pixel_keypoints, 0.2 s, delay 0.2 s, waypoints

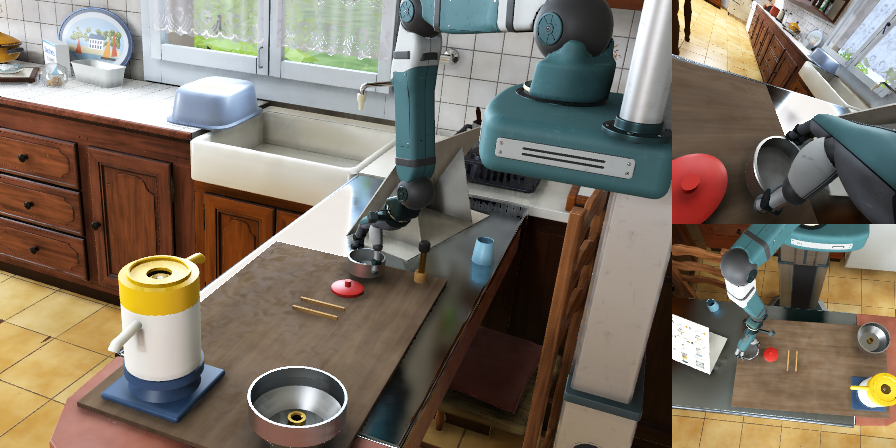R 69 80 1617, -18 92 34, -40 -38 83, 82, tips 15 0 125, 21 97 126, 4 97 125. Camera 750, 6 -92 -39

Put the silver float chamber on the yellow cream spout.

R530460470529547474511523467t500512501i499493501m501495500
